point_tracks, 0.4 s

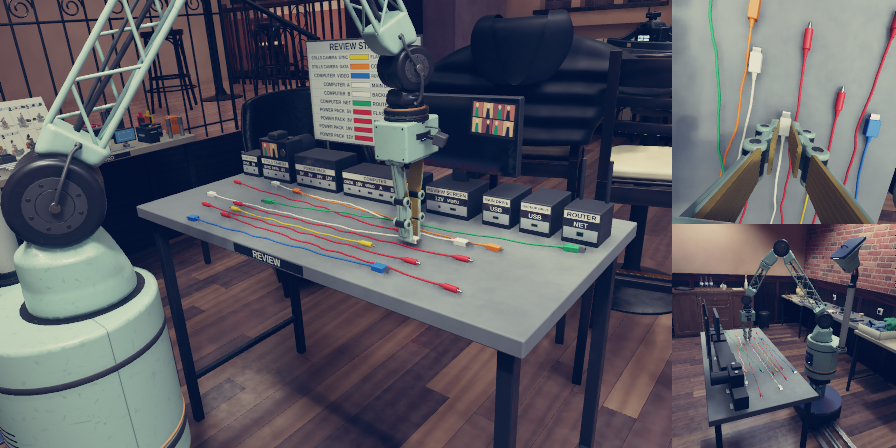R 159 11 1143, 7 93 36, -66 31 -68, 16. Base. Camera 466, -8 -93 -36
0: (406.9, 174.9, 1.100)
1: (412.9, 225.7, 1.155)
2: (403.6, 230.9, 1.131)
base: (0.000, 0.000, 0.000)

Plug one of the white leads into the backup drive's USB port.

0: (424.3, 155.9, 1.079)
1: (426.7, 209.3, 1.130)
2: (424.0, 212.5, 1.114)
